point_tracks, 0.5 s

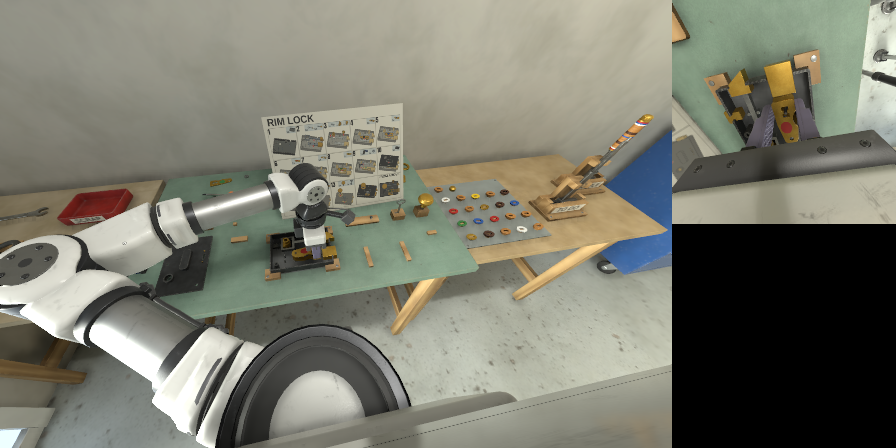R -55 66 610, 0 64 76, 18 75 -63, 30. Base. Head -10 50. Camera 549, 0 -64 -77
0: (311.3, 218.2, 0.519)
1: (313.9, 239.9, 0.626)
2: (316.1, 255.0, 0.595)
base: (0.000, 0.000, 0.000)
head: (-0.173, 0.871)

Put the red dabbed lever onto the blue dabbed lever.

0: (311.7, 222.0, 0.529)
1: (314.9, 247.1, 0.627)
2: (315.8, 253.1, 0.614)
head: (-0.174, 0.871)
